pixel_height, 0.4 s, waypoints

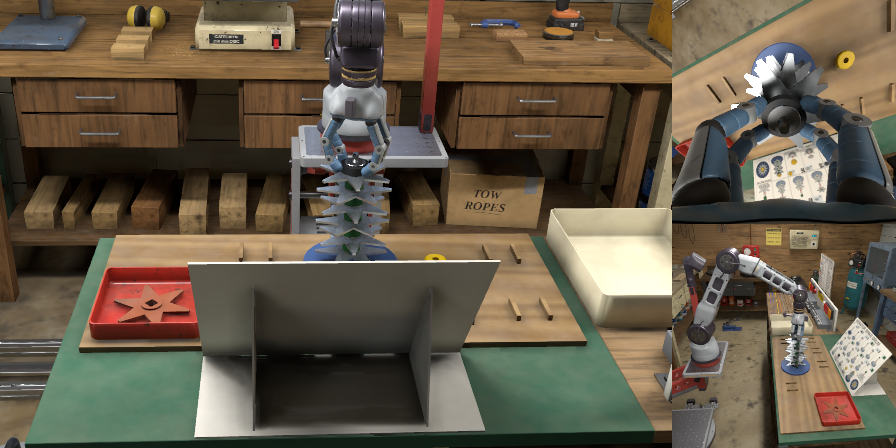R 54 617 1412, 0 100 0, 95 0 -31, 36, tips 18 -26 146, 18 26 146, -18 25 146, -18 -25 146. Base. Camera 844, 1 47 89, 100 -3 0

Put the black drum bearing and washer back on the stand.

R354162227500500500499t500500500i500500500m500500500r500500500 B500500500
